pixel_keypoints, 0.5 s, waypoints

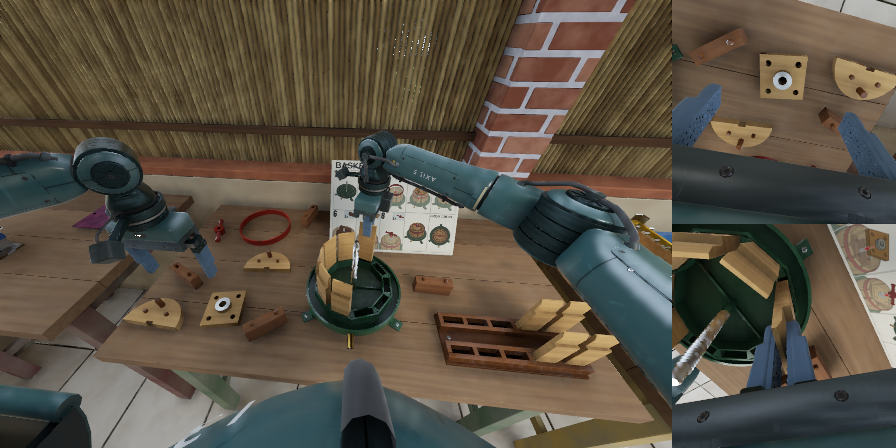R 82 15 573, 0 76 64, 42 -59 69, 7. L -296 84 428, 0 77 64, -100 -6 7, 110. Base. Camera 575, 0 -77 -64

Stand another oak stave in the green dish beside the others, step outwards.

R535448504529511509532503500 L311491500
